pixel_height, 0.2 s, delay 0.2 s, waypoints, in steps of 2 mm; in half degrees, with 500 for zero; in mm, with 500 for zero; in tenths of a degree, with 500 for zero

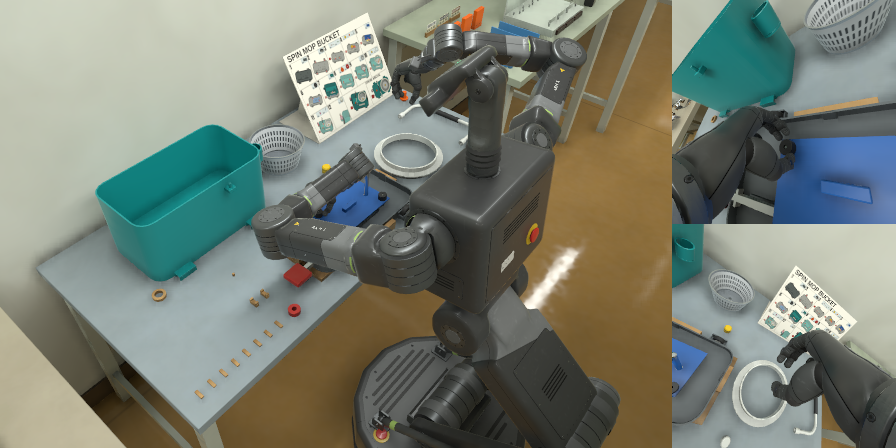R 195 865 1363, 0 100 -1, -68 0 73, 30, tips 14 24 124, 24 70 126, 6 69 125, -10 40 66, -21 39 60. L -46 1093 1139, 1 100 0, 98 -1 -21, 31, tips 15 -31 122, 24 -76 125, 6 -76 126, -10 -40 66, -21 -39 59. Base. Camera 1848, 0 71 71, 100 0 0

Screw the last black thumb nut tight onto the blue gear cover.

R405096492500500500501t500500500i500501500m500500500l500500500 L317210378500499501510t500511501i500499500m500499500r500500500l500500500 B500500500
